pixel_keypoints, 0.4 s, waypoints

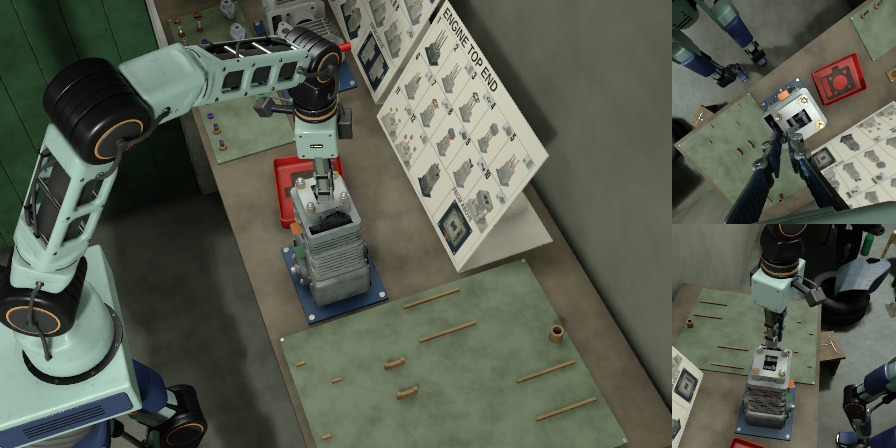R -17 -58 1528, 7 61 79, 2 -80 61, 12. Base. Camera 1469, -7 -60 -80

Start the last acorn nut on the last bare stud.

R490330532497411533494398528 B501500500
